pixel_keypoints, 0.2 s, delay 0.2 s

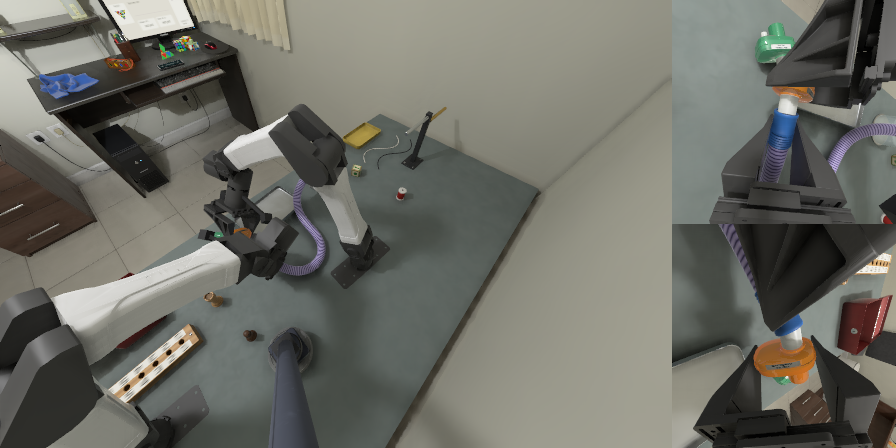R -277 43 650, -33 87 37, -44 20 -87, 67. L -242 60 624, -31 3 95, 52 -84 19, 29. Camera 633, 0 -56 -83

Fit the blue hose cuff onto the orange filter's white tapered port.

R412465500415516494393525506 L400527489416520495408539498
